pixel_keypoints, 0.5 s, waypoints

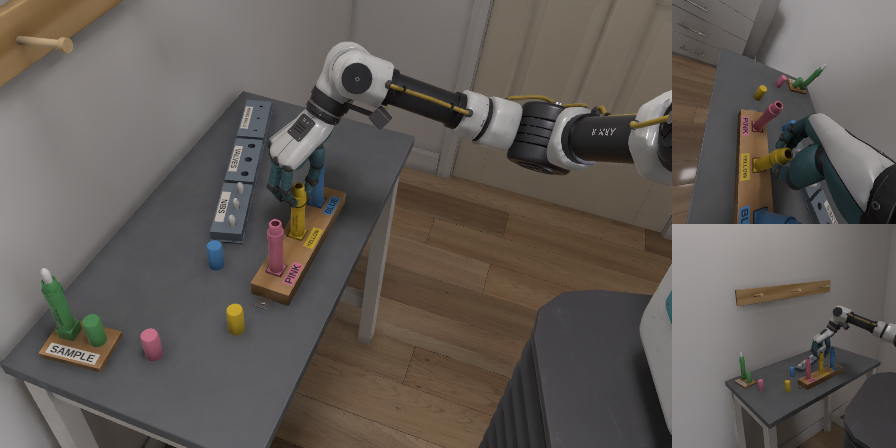R -62 -52 1050, -5 70 71, -79 41 -46, 19, tips 14 30 124, 24 64 125, 6 64 125, -9 40 59, -21 39 54. Base. Camera 833, 5 -70 -71

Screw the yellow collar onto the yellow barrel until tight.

R463367499470456489456450509t502510497i499495499m500494498r499502498l500501499 B500500500
